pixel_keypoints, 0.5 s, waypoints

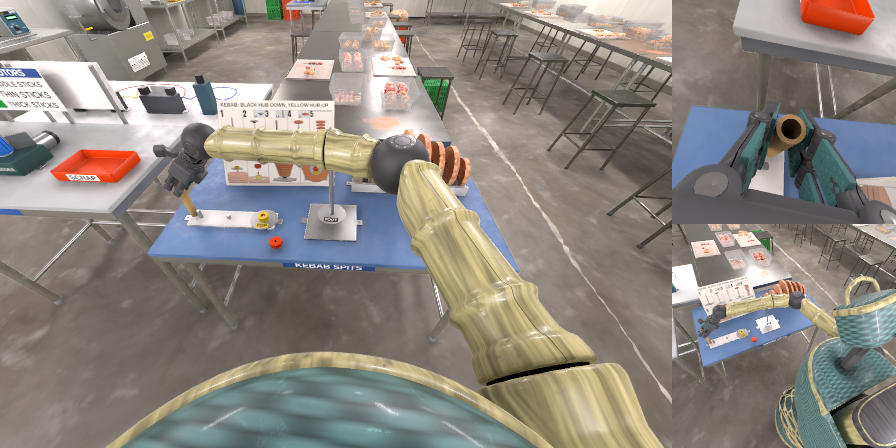R -485 -117 772, -66 37 65, 25 -71 66, 22. Base. Head 6 47. Camera 1316, 0 -68 -73

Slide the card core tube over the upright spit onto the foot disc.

R352385442336425452343415445 B500500500
